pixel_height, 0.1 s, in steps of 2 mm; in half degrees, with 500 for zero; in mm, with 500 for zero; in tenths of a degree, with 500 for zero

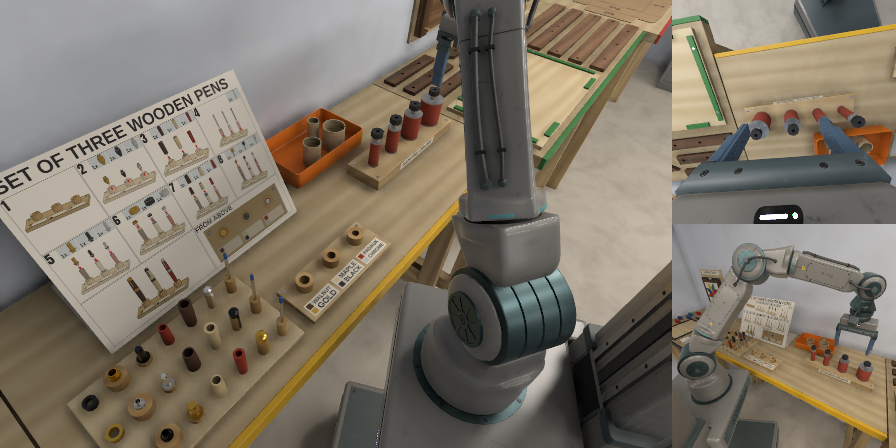R 266 417 843, 0 100 0, -67 0 -74, 100. Base. Camera 1495, 4 73 68, 100 -5 0

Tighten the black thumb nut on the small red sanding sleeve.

R462063546500500500503
